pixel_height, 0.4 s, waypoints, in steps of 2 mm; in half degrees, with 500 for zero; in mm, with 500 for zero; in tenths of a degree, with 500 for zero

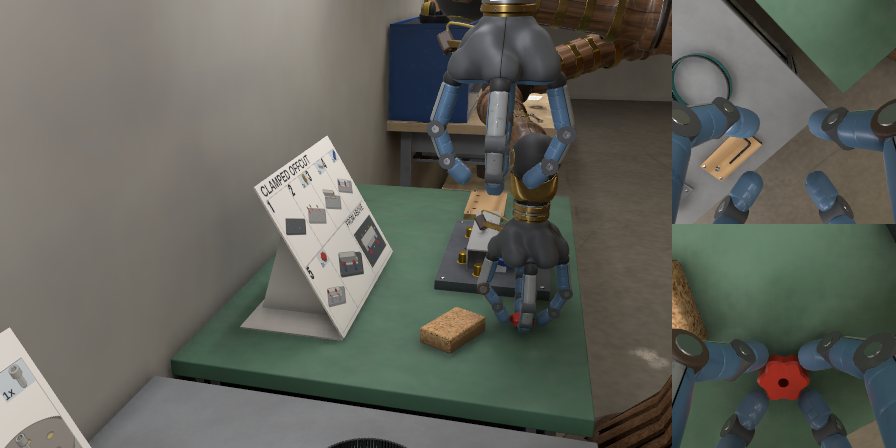R 320 552 1092, 0 100 0, 99 0 -17, 42, tips 0 -31 178, 29 0 178, 0 31 179, -32 0 179. L 190 214 800, 0 100 0, 28 0 96, 60, tips 0 40 179, 40 0 179, 0 -40 179, -39 0 179. Base. Camera 1397, 0 33 94, 100 1 0

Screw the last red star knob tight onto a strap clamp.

R521314422500500500478t500505500i494500500m500492499r507500500 L496171592500500500499t500500500i500500500m500500500r499500500 B500500500
